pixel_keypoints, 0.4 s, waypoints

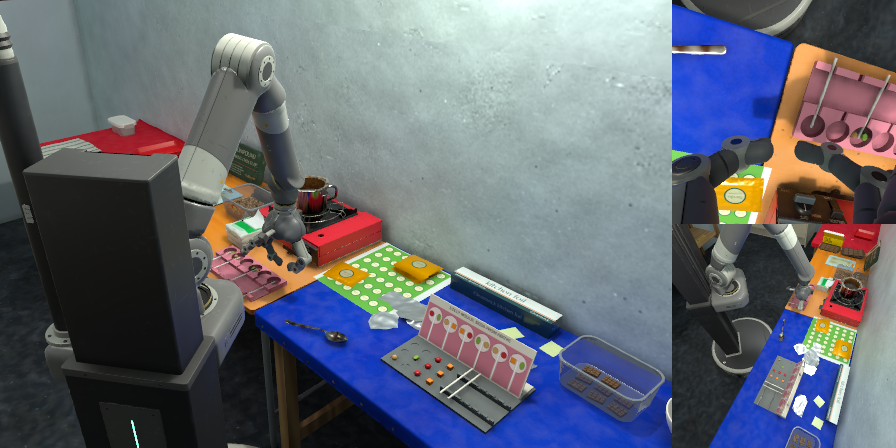R -141 117 1580, -4 87 50, -81 -32 49, 21, tips 0 -23 158, 30 124 157, 0 21 160, -30 125 157. Base. Camera 917, -1 -89 -46

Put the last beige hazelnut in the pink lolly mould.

R485535435492598435477589439t500500500i500500501m500500500r500499500 B500500500
